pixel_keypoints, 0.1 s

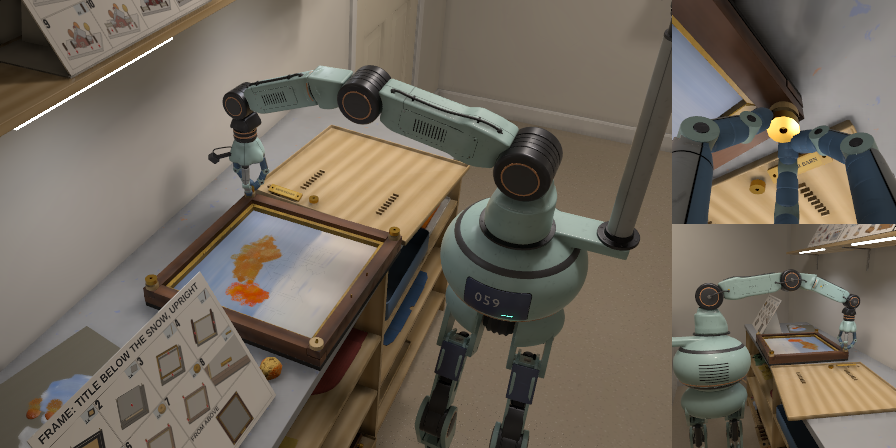R -227 -96 1897, 0 82 58, 3 -58 81, 18, tips 0 -18 145, -2 17 139, -11 11 145. Base. Camera 1110, 1 -81 -59

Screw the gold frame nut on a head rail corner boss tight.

R410385499413448503414442496t500521488i502482498m518475481 B500500500
